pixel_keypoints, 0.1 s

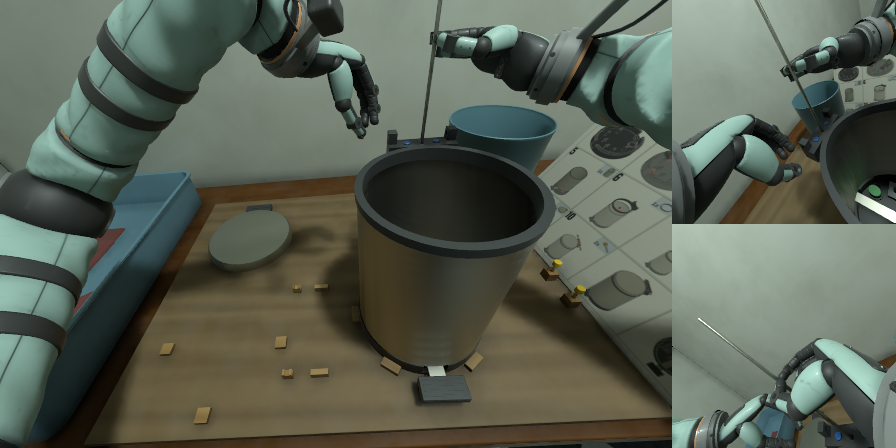R 104 -203 290, -100 -5 -6, -2 -61 79, 0, tips 14 32 90, 16 44 92, 6 38 52. L 36 -130 339, 41 69 60, -44 72 -53, 15, tips 13 -26 105, 20 -54 105, 5 -54 105. Base. Camera 1233, -8 -76 -65

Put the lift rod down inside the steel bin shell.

R690265533594255529588251539t500504498i501495497m500500500 L486188500522358504531339497t500500500i500500500m500500500 B500500500
